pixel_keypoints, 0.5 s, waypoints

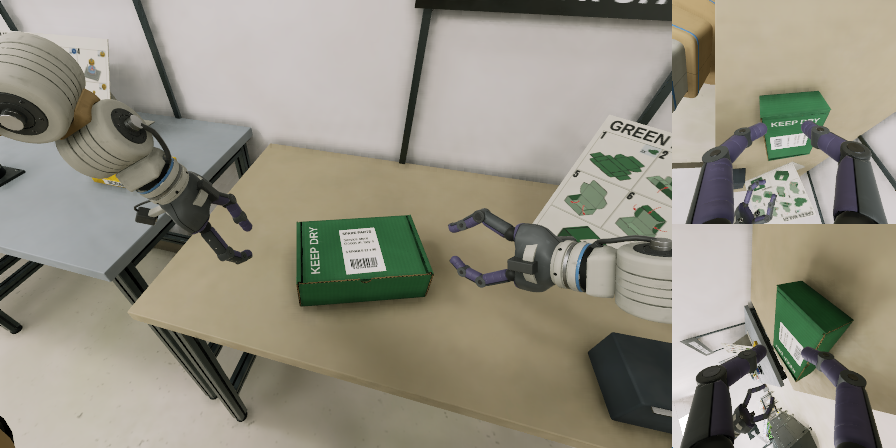R 200 34 518, -55 -10 83, 12 97 20, 40, tips 0 -28 146, 0 28 146. L -151 24 523, 42 49 77, -16 -79 59, 40, tips 0 29 147, 0 -28 146. Base. Head 20 43. Camera 1349, 0 -72 -69

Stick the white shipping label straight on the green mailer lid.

done
